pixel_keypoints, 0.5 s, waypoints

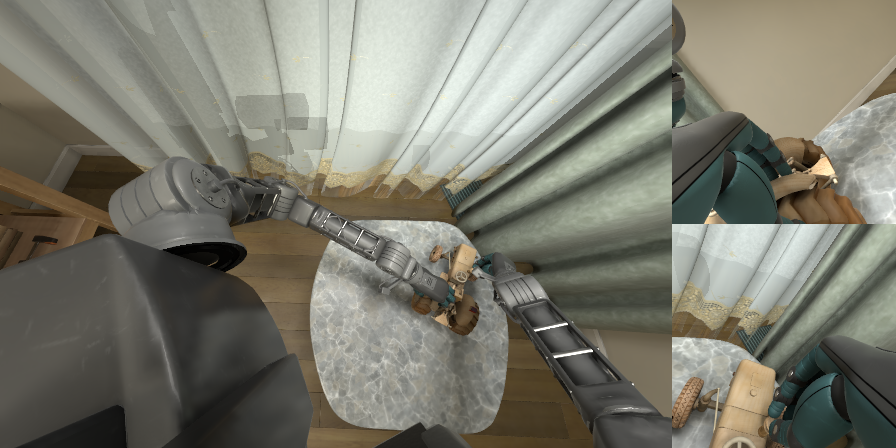R 436 141 690, -7 35 93, 67 -68 31, 1, tips 15 38 123, 23 53 124, 6 56 125, -10 43 56. L 293 228 686, 33 50 80, -82 -25 50, 44, tips 15 -16 124, 21 -74 125, 4 -77 125, -13 -75 122. Base. Camera 1372, 0 -36 -93

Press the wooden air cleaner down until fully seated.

R667557512637570512638567508t501510497i499497499m500494498r500500501 L593593502585605496602614507t501480496i500512498m500506499r501506498 B500500500
